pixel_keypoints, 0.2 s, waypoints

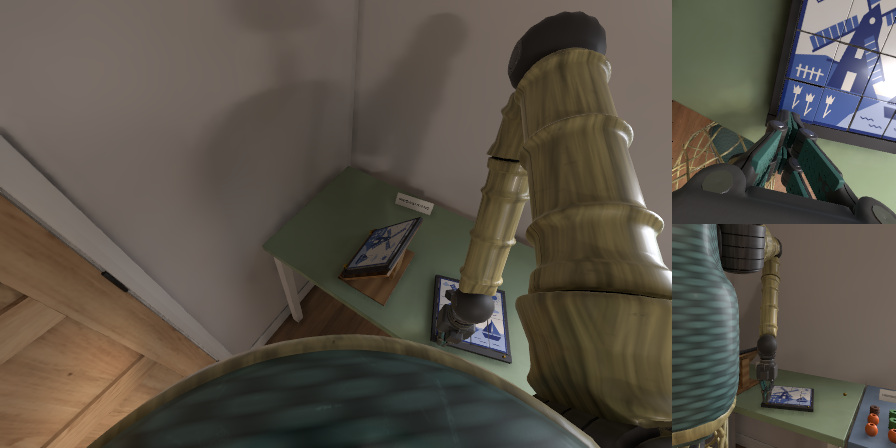R 312 327 812, 1 63 78, 94 26 -22, 0. Camera 882, 0 -64 -77

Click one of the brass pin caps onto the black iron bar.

R617646512599665511609670509
